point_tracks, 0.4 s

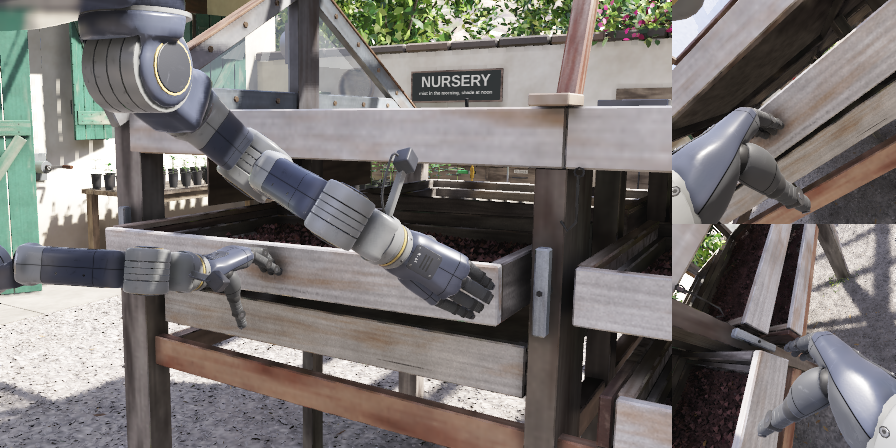R 163 64 1014, 28 18 94, 83 45 -33, 96, tips 15 -12 123, 21 106 124, 4 106 125, -13 107 122, -28 104 102. L -134 122 1231, 40 66 64, -45 75 -49, 96, tips 15 12 123, 20 -103 125, 4 -102 126, -13 -102 123, -28 -104 102. Camera 1149, 0 -99 -14
0: (437.3, 256.9, 0.901)
1: (413.9, 249.1, 1.033)
2: (485.6, 287.6, 0.995)
3: (0.015, -0.012, 0.123)
4: (0.021, 0.106, 0.124)
5: (0.004, 0.106, 0.125)
6: (-0.013, 0.107, 0.122)
7: (-0.028, 0.104, 0.102)
10: (223.1, 249.5, 1.155)
11: (240.5, 320.6, 1.203)
12: (274.3, 267.3, 1.259)
13: (0.015, 0.012, 0.123)
14: (0.020, -0.103, 0.125)
15: (0.004, -0.102, 0.126)
16: (-0.013, -0.102, 0.123)
17: (-0.028, -0.104, 0.102)

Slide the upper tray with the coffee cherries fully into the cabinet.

0: (464.5, 286.8, 0.923)
1: (449.1, 271.7, 1.055)
2: (525.3, 296.7, 1.006)
10: (250.9, 245.8, 1.215)
11: (266.6, 313.8, 1.263)
12: (297.5, 263.1, 1.320)
14: (0.022, -0.109, 0.123)
15: (0.005, -0.111, 0.125)
16: (-0.012, -0.111, 0.121)
